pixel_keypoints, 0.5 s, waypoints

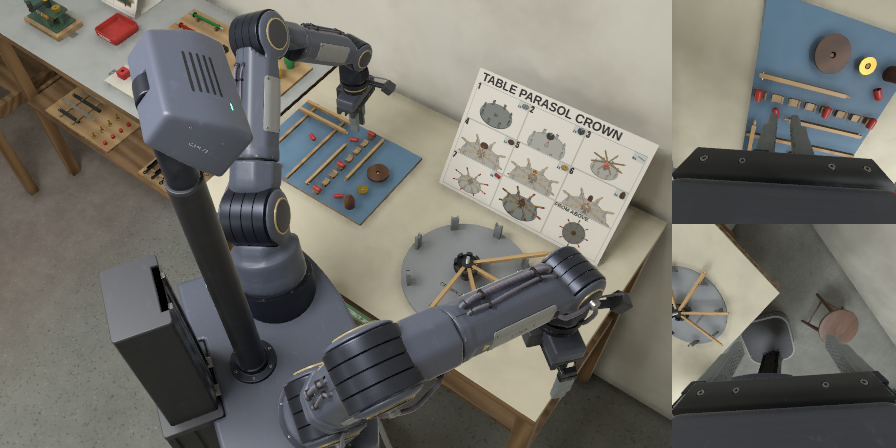R 324 206 1108, 8 60 80, 20 78 -60, 110. L 55 -252 1773, 8 60 80, -48 72 -50, 17. Base. Camera 1364, -8 -60 -80

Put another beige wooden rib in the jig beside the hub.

R718638500 L480253558480312556489300554 B500500500
